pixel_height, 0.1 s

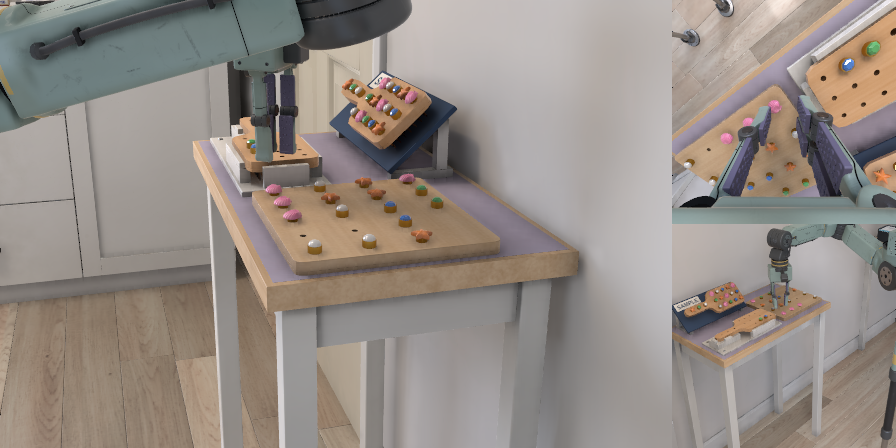R -80 254 1007, 1 100 1, 33 -1 94, 30. Camera 317, 0 34 94, 100 0 0

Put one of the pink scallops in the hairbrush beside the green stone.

R272159044499486501500
